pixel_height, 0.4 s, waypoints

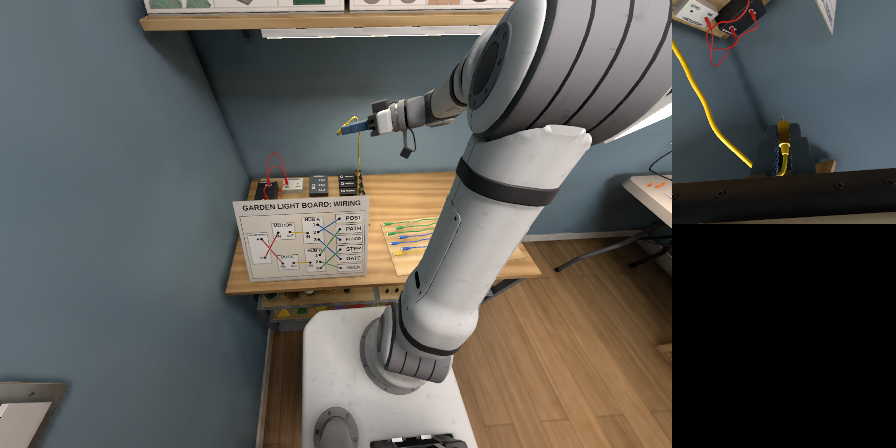R 30 330 558, -91 36 22, -34 -32 -89, 11. Base. Camera 772, 0 80 59, 100 0 0

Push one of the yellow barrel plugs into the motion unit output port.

R346128442500500500489 B500500500
